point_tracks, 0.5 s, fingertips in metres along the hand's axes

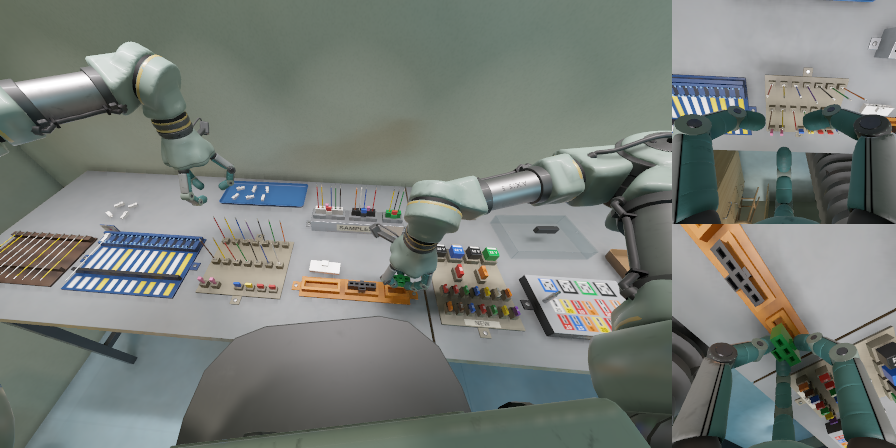R 153 131 537, 0 66 75, 93 -28 24, 20, tips 0 -19 146, 18 10 147, -13 7 146. L -298 -74 547, 1 67 74, 88 -35 31, 45, tips 0 31 133, 26 -15 133, -26 -15 133. Base. Camera 562, 0 -67 -74
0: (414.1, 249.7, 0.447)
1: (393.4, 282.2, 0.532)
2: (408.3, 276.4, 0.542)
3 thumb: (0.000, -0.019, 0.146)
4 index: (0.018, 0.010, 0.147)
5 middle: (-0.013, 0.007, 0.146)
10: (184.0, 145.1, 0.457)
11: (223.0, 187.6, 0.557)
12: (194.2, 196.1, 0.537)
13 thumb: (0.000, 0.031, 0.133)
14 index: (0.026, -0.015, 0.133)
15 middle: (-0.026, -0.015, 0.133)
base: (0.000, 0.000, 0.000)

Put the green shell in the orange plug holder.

0: (414.1, 254.2, 0.454)
1: (396.6, 284.6, 0.541)
2: (405.6, 280.7, 0.548)
3 thumb: (0.000, -0.010, 0.142)
4 index: (0.003, 0.003, 0.140)
5 middle: (0.000, 0.001, 0.139)
10: (184.1, 145.1, 0.457)
11: (223.1, 187.6, 0.557)
12: (194.3, 196.1, 0.537)
13 thumb: (0.000, 0.030, 0.133)
15 middle: (-0.027, -0.015, 0.133)
